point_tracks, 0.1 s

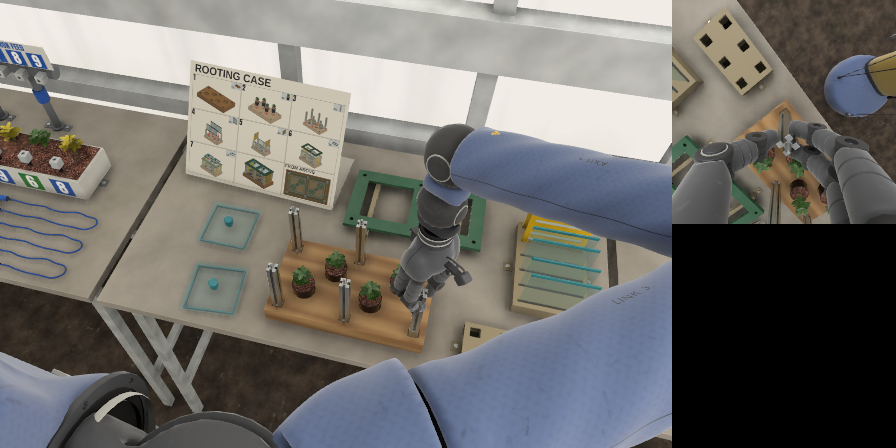R 166 133 1060, 1 63 78, -83 44 -34, 11, tips 0 -18 176, 15 16 178, -15 13 178. Base. Camera 1111, -1 -61 -79
0: (429.6, 256.5, 0.966)
1: (428.1, 289.2, 1.065)
2: (415.7, 296.9, 1.054)
3: (0.000, -0.018, 0.176)
4: (0.015, 0.016, 0.178)
5: (-0.015, 0.013, 0.178)
base: (0.000, 0.000, 0.000)

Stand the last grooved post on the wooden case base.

0: (428.8, 260.8, 0.976)
1: (425.3, 294.1, 1.072)
2: (417.2, 299.2, 1.066)
3: (0.000, -0.004, 0.170)
4: (0.015, 0.003, 0.173)
5: (-0.015, 0.002, 0.174)
